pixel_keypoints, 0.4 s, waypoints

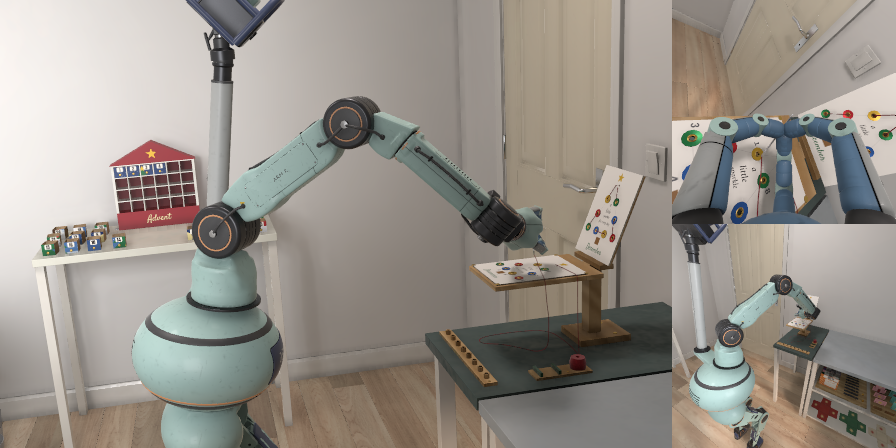R 441 21 1762, 51 10 85, 86 -17 -49, 0, tips 0 -8 132, 6 4 133, -6 4 132. Base. Camera 1517, -7 -97 -24

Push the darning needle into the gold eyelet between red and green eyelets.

R679514508690520508699517508t500505497i493495494m506497495 B500500500
